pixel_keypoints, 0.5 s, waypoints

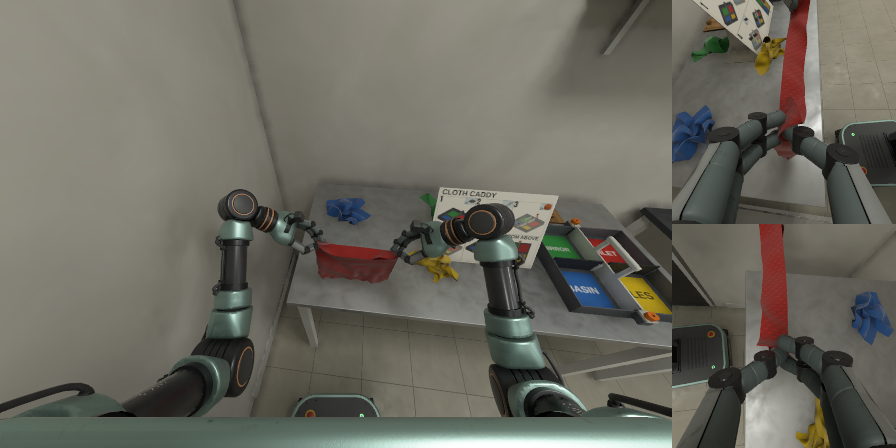R 173 73 621, -55 34 77, 14 -87 48, 0, tips 0 -5 146, 12 2 147, -12 2 147. L -52 53 638, 72 39 58, -7 87 -49, 0, tips 0 6 146, 12 -7 147, -12 -7 148. Base. Head 0 49. Camera 1610, 0 -66 -75

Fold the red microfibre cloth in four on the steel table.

R600580447560597453560586454t500511495i500492497m500492496 L438558452475584454476573456t500478487i500517492m500518491 B500500500 E497502
